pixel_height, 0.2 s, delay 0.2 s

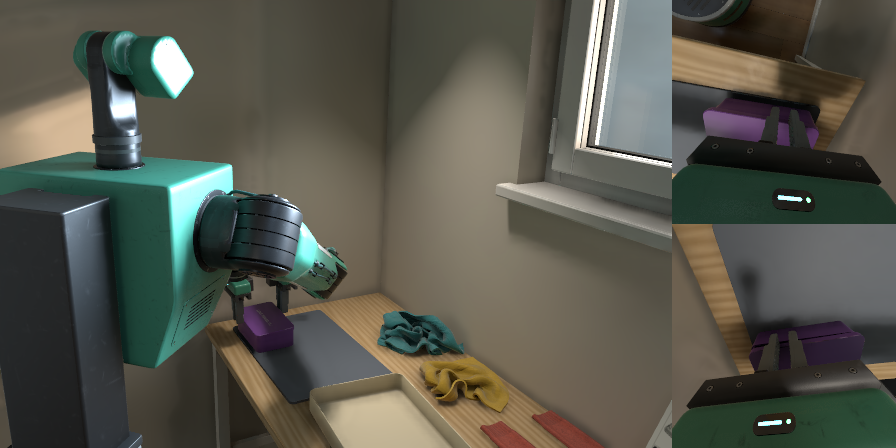R -142 735 1621, 0 100 1, 48 1 -88, 15. L -261 739 1558, 3 100 3, -47 -2 88, 15. Base. Camera 812, 1 28 96, 100 -2 0

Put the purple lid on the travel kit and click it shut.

R280306075499499502499 L239315072501500499499
